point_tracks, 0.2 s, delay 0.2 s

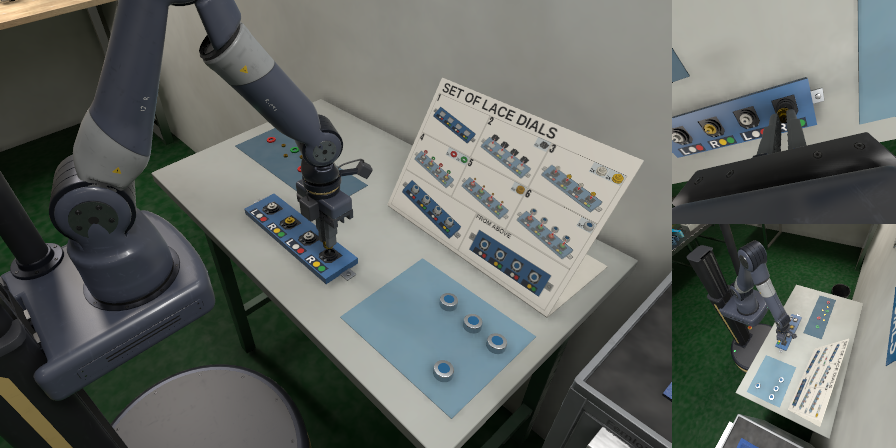R -17 27 960, 6 75 66, 64 48 -60, 11. Base. Camera 710, -6 -75 -65
0: (321.9, 188.5, 0.881)
1: (321.5, 232.8, 0.969)
2: (331.6, 240.7, 0.951)
base: (0.000, 0.000, 0.000)

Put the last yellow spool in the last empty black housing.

0: (322.8, 190.5, 0.881)
1: (323.0, 235.2, 0.969)
2: (332.3, 242.4, 0.951)
